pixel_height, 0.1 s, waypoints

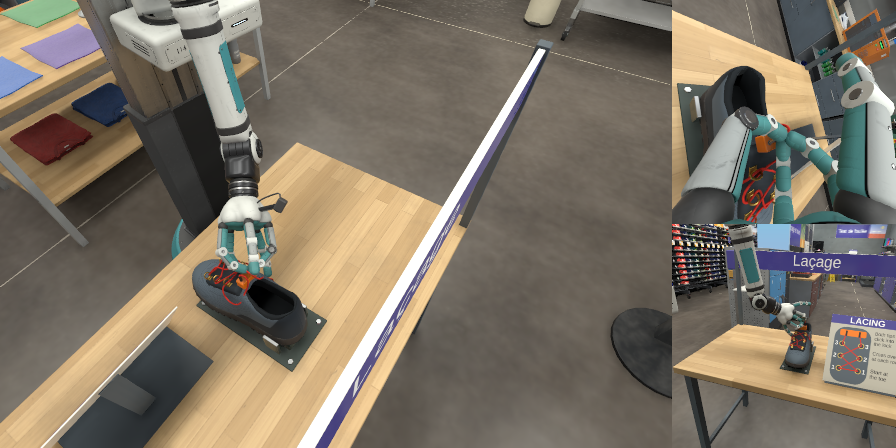R -175 649 375, 8 47 -88, -100 0 -9, 2, tips 0 -8 134, 90 -29 145, 6 7 135, -7 7 135, -89 -29 145. Base. Camera 849, 0 80 61, 100 0 0

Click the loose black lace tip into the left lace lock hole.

R247271197500500500498t500508494i500500500m494493493r506493494l499500500 B500500499
